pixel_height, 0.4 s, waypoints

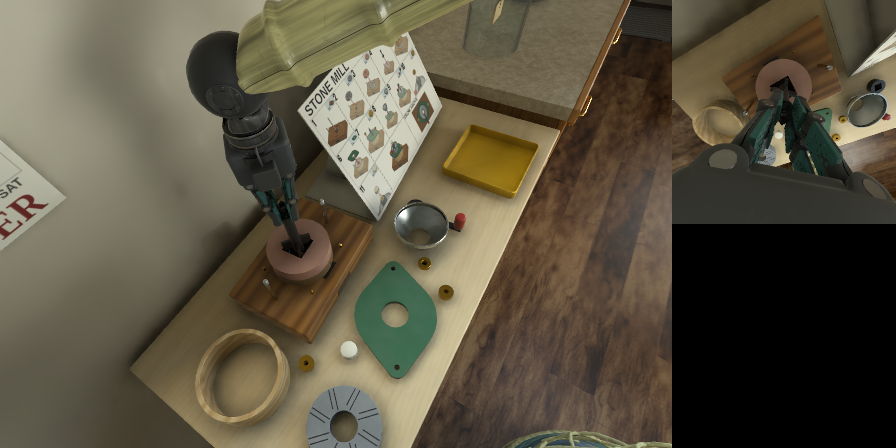R -139 449 356, 1 100 1, 96 -1 26, 15. Camera 675, -9 82 57, 99 12 0

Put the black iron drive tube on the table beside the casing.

R254145359500500500493
